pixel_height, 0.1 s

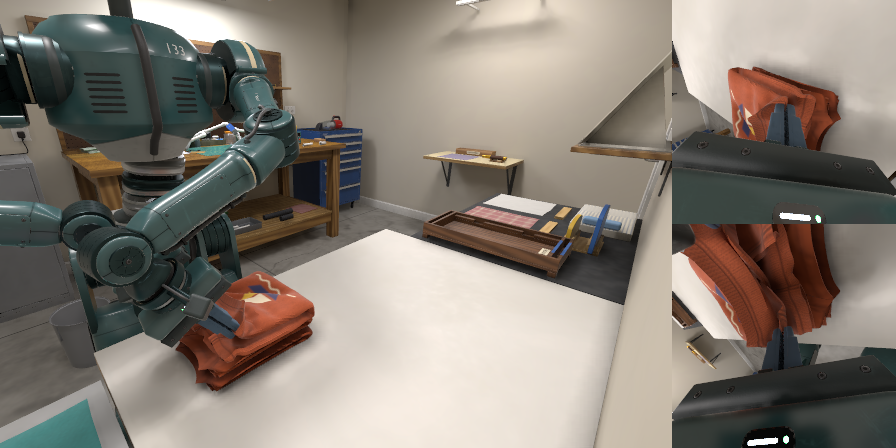R -262 336 509, 42 81 41, -69 58 -44, 3. L -165 336 420, 42 81 42, -64 59 -50, 3. Base. Camera 430, 1 35 94, 100 -1 0

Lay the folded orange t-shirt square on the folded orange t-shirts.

R192296092500500500497 L229329091501500500497
